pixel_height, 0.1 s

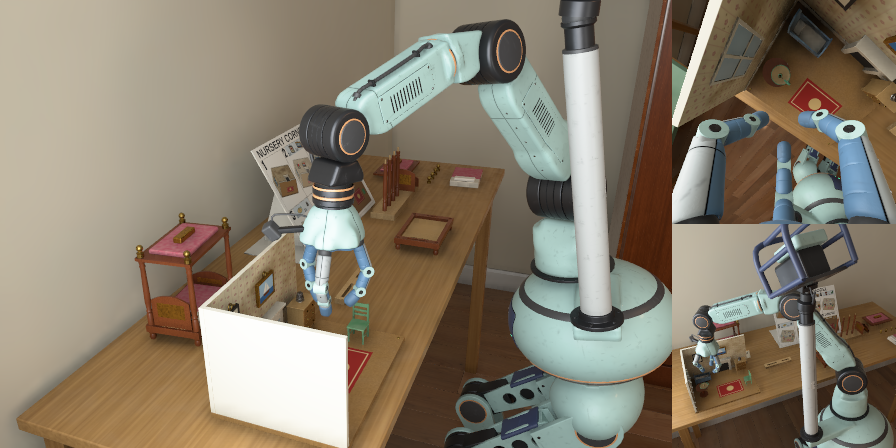R -14 476 808, -3 100 -9, 27 9 96, 39, tips 0 -28 146, 24 14 146, -24 14 147. Base. Camera 666, -1 40 92, 100 2 0

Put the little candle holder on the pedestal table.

R331296193501500499501t500500500i501500500m500500500 B500500500
